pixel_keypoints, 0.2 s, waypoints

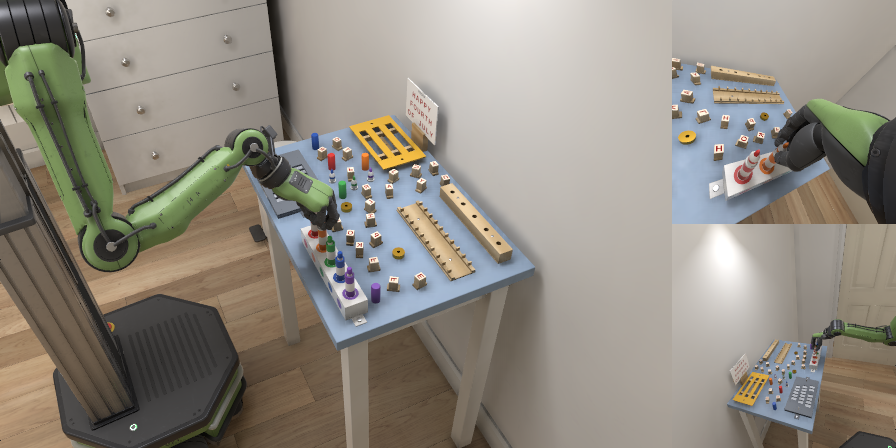R -32 -7 1188, 14 65 75, 94 16 -31, 5, tips 15 36 124, 24 57 125, 5 56 125, -10 43 56. Base. Camera 927, -4 -73 -69

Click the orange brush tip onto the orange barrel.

R473435503479495502488498504t501510497i498494498m500494497r500500500 B500500500
